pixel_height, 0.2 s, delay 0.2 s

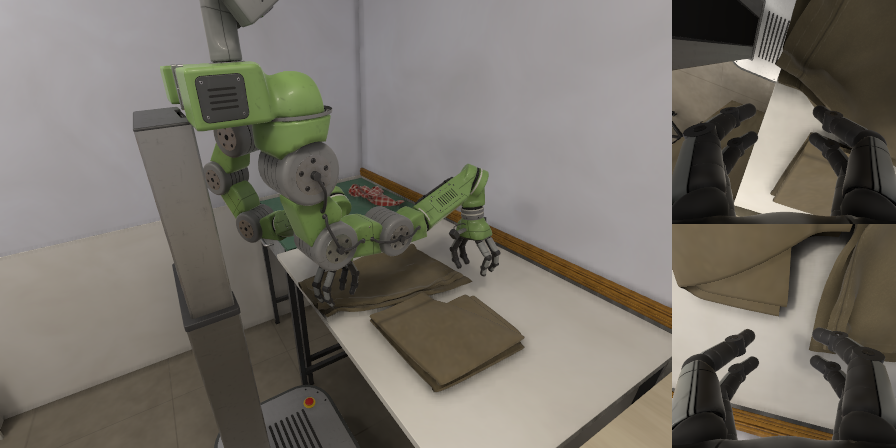R 371 583 858, 10 98 -16, -56 18 81, 64, tips 18 -40 147, 18 40 147, -18 40 147, -18 -40 147. L -31 592 767, -1 99 -13, 68 10 73, 63, tips 18 40 147, 18 -39 147, -18 -40 147, -18 40 147. Base. Camera 684, -3 44 90, 100 6 0

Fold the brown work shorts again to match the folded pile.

R472263100501478506501t500500500i500500500m500500500r500500500 L341278098505505489501t500500500i500500500m500500500r500500500 B500500500
